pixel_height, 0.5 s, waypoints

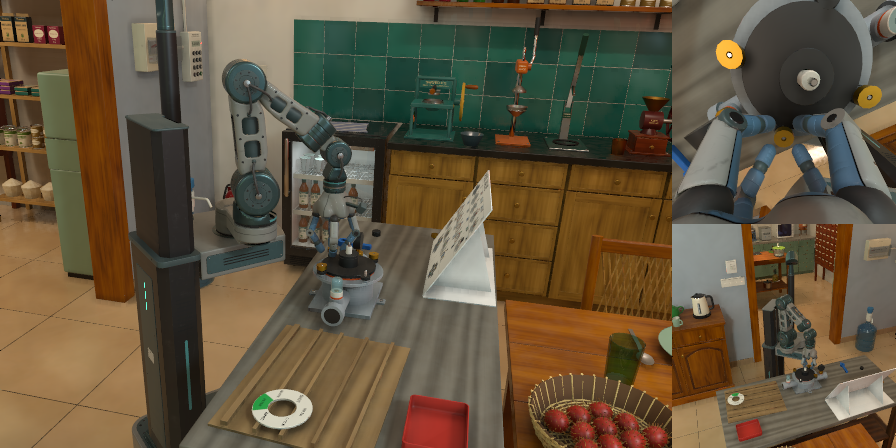R 9 586 1450, 0 100 0, -100 0 -4, 39, tips 0 -29 157, 29 0 157, 0 29 157, -29 0 157. Base. Camera 705, 1 34 94, 100 -3 0

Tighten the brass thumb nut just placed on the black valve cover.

R331246119500503500468t500511500i488500500m500489499r511500500 B500500500
